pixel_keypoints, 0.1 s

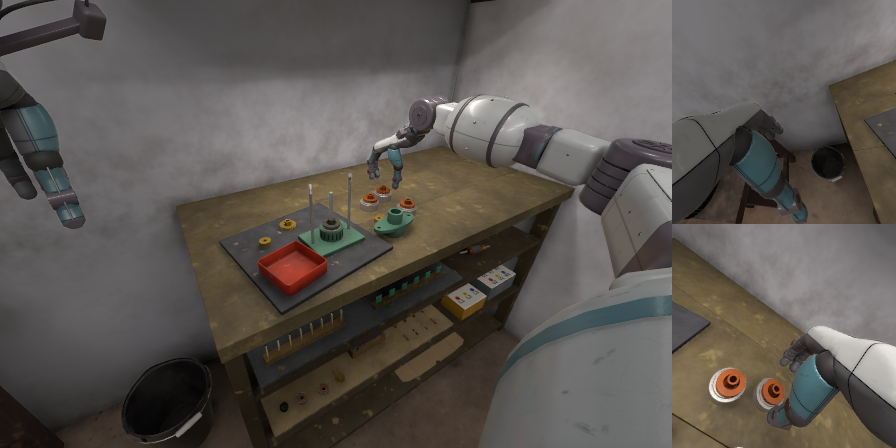R 159 -150 949, -1 84 55, -58 -45 68, 75, tips 21 10 153, 34 105 155, 9 105 154. L -361 -34 368, 0 85 53, 79 33 -52, 119, tips 22 14 152, 30 -130 154, 6 -130 154. Camera 449, 0 -85 -53

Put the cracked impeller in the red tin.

R549362463554426468536413463t500500500i500500500m500501500 L160307500
